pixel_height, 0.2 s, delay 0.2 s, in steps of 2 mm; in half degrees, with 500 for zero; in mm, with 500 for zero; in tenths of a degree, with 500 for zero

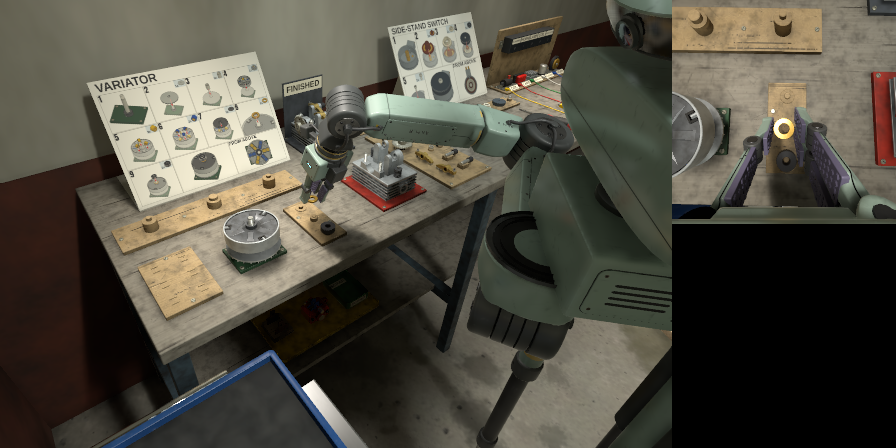R -42 522 776, -26 91 33, 79 0 62, 25. Base. Camera 1449, 1 62 79, 100 -2 0

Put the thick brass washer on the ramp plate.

R284187484500483500490 B500500500
